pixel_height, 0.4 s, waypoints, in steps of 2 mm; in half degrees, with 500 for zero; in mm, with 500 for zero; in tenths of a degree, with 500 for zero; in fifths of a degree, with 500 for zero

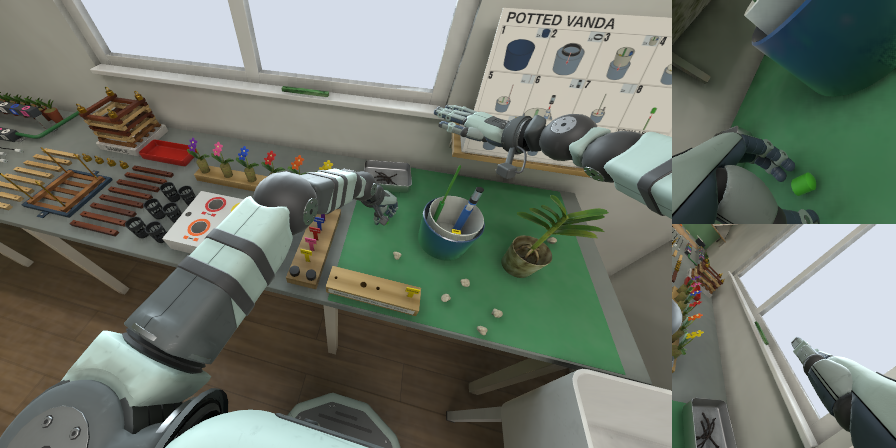R 260 359 502, -26 89 38, -50 -46 73, 25, tips 46 87 63, 23 122 80, 4 127 88, -15 121 82. L 142 623 521, -1 100 0, -77 -1 -63, 40, tips 13 -13 105, 20 -66 105, 5 -66 105, -8 -34 55. Base. Head 15 51. Camera 1445, 0 78 62, 100 0 0

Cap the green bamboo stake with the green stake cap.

R453146543500500500499i500500500m500502497r500500500 L383213419500500500501t500500500i500500500m500500500r500500500 B500500500
